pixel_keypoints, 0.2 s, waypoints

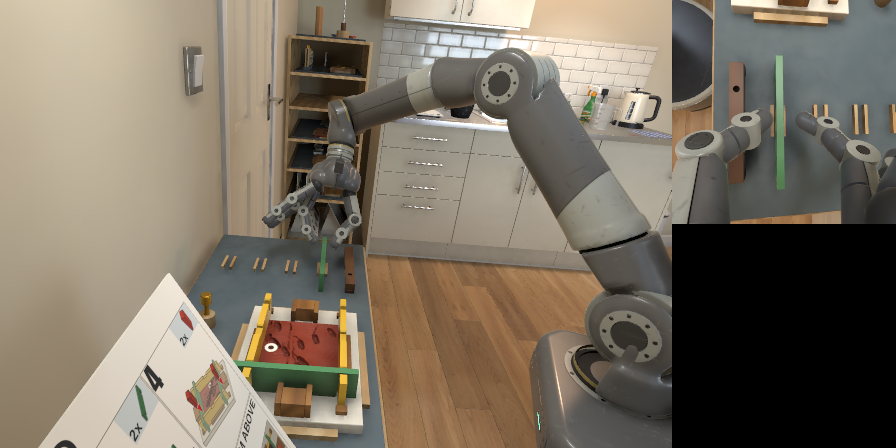R -25 28 918, -18 97 -13, -98 -18 0, 24, tips 0 -25 176, 30 124 157, 0 23 178, -30 124 157. Base. Camera 488, 8 -91 -40

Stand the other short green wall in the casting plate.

R497447505499528505476522505t500500500i500499501m500501500r500499501 B500500500
